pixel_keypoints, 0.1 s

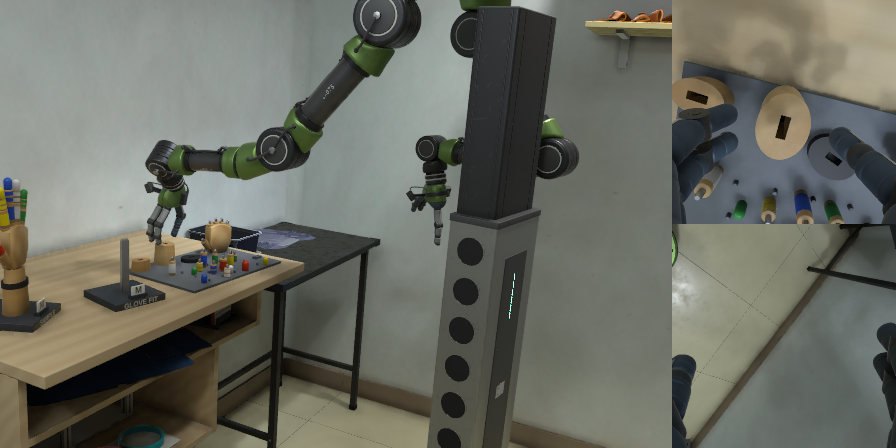R 270 -2 1991, -10 73 67, -31 -66 68, 126, tips 0 -75 146, 12 74 147, -12 74 147. L -466 29 1835, -25 92 29, 38 -18 91, 66, tips 0 42 145, 12 -41 147, -12 -41 147. Base. Camera 552, 7 -97 -22

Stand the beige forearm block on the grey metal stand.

R598451500i500500500m500500500 L338463502338520500321529505t500495500i500505500m500505500 B500500500
